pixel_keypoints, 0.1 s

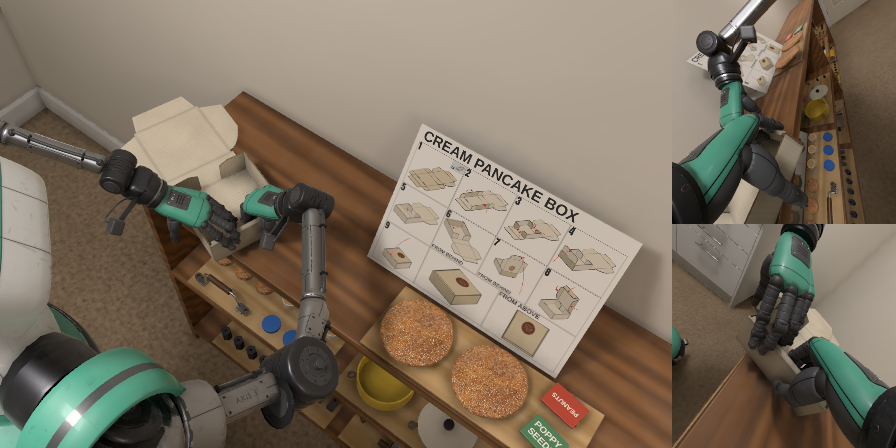R -155 13 1404, -10 51 86, -81 -54 23, 6, tips 17 37 124, 21 59 126, 4 57 125, -12 59 121, -28 63 109. L -261 34 1370, 14 56 81, -98 -5 21, 96, tips 15 12 123, 22 -106 124, 6 -112 125, -15 -103 122, -28 -105 102. Base. Camera 1948, 0 -57 -82

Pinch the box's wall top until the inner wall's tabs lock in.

R424463502428515502420506501t496510496i499488495m500499499r500500500l500500500 L349471503341521501393526504t500501500i499500500m494514503r503495499l500500500
